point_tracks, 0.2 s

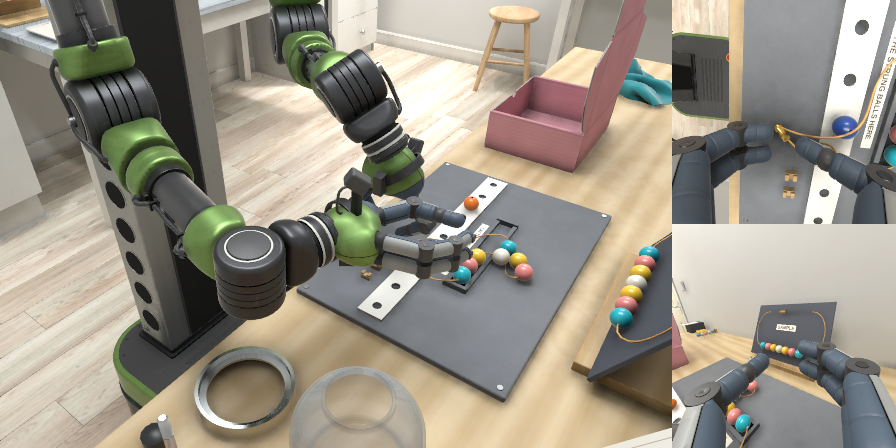R 136 10 622, 100 1 -1, -1 59 -81, 30, tips 0 -24 146, 12 23 147, -12 23 147. L 82 13 832, 2 74 67, 81 38 -45, 20, tips 0 19 129, 12 -18 131, -12 -18 130. Base. Camera 523, 0 -81 -59
0: (348.7, 231.2, 0.623)
1: (450.5, 219.0, 0.643)
2: (457.8, 245.6, 0.602)
3: (0.000, -0.024, 0.146)
4: (0.012, 0.023, 0.147)
5: (-0.012, 0.023, 0.147)
10: (392.4, 168.2, 0.751)
11: (400.1, 237.0, 0.823)
12: (377.6, 226.8, 0.841)
13: (0.000, 0.019, 0.129)
14: (0.012, -0.018, 0.131)
15: (-0.012, -0.018, 0.130)
base: (0.000, 0.000, 0.000)

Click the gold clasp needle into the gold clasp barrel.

0: (348.8, 231.2, 0.623)
1: (450.6, 219.2, 0.642)
2: (457.9, 245.5, 0.602)
3: (0.000, -0.024, 0.145)
10: (391.7, 162.2, 0.761)
11: (399.8, 232.5, 0.829)
12: (375.0, 225.8, 0.842)
14: (0.012, -0.018, 0.130)
